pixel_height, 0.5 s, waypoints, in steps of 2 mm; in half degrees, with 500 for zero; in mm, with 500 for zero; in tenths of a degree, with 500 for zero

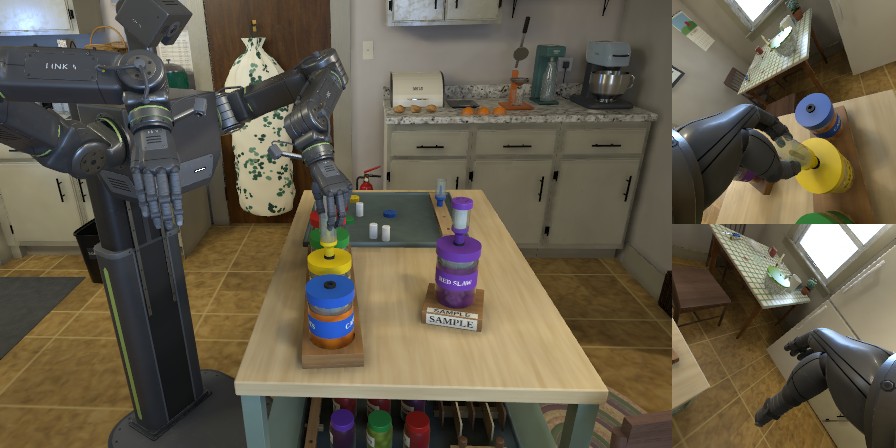R -249 262 686, 0 100 0, 32 0 -95, 81, tips 13 -10 103, 18 89 104, 3 90 105, -11 90 102, -24 88 86. L -24 375 890, 0 100 0, -52 0 85, 27, tips 12 -18 104, 20 -57 106, 5 -57 105, -8 -36 47, -18 -35 43. Base. Camera 1447, -1 39 92, 100 2 0

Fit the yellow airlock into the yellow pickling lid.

R173207592500500500500 L328220536500502499509t500505500i500493500m500493500r500500501l501501500 B500500500
